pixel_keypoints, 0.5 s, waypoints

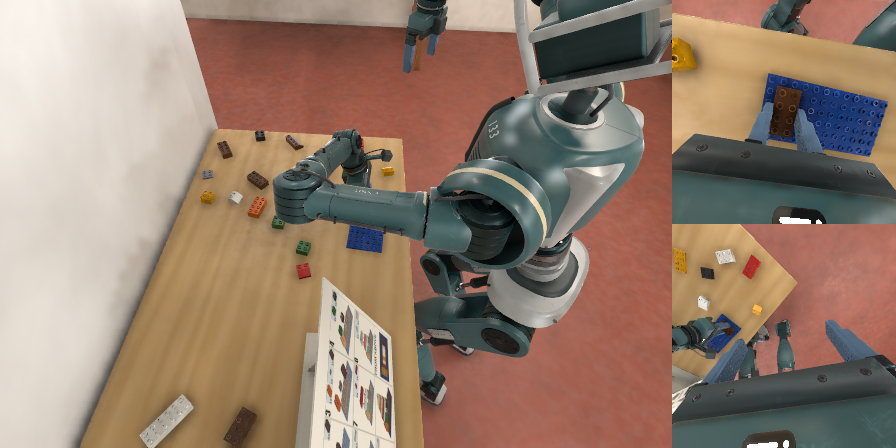R 222 -441 967, -2 61 79, 64 -60 48, 110. L 96 -73 1047, 34 61 71, -16 78 -60, 30. Base. Camera 815, 2 -61 -79

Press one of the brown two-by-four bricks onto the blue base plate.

R592180500 L519421512531469519532461501
